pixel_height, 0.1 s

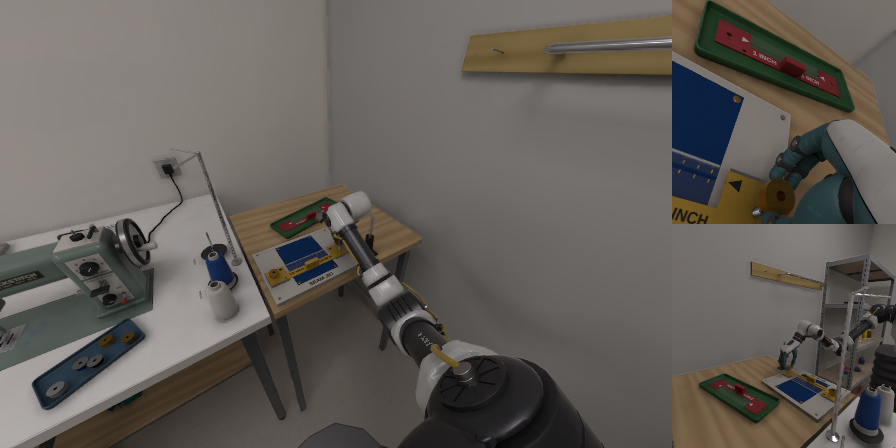R 8 519 642, 0 100 1, -33 0 94, 25, tips 15 26 124, 24 66 125, 6 66 125, -10 41 57, -22 41 52. Base. Head -38 35. Camera 566, 0 58 82, 100 0 0

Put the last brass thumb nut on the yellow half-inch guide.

R339240044500494500485t502514496i499492498m500493497r500501499l500501499 B500500500
